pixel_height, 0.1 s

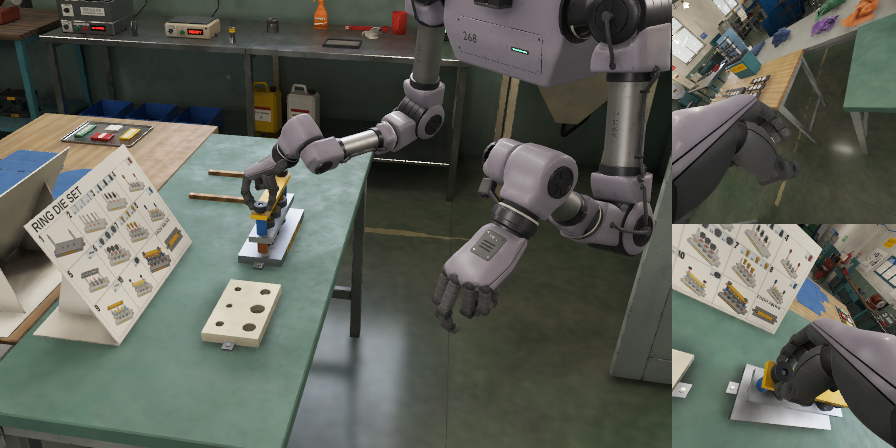R -168 716 1388, -1 100 0, -90 -1 43, 25, tips 9 28 124, 22 67 125, 5 69 125, -11 40 60, -27 38 54. L 189 555 748, 0 100 0, 81 0 58, 36, tips 15 -21 124, 23 -72 125, 5 -72 126, -11 -40 66, -27 -37 59. Base. Camera 869, 1 48 88, 100 -2 0

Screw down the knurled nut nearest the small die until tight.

R260204154501514499484t511534486i499484494m500482493r500500498l500501499 L462313314500500500501t500500500i500501500m500500500r500500500l500500500 B500500500
